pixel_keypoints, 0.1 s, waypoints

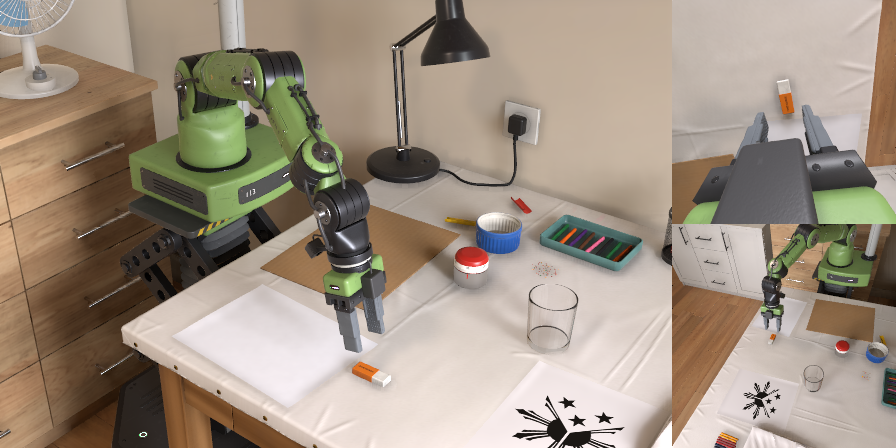R 45 174 1485, 16 91 38, -61 40 -69, 50. Camera 1708, -1 -87 -49

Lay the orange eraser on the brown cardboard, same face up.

R515568499540654499514687499
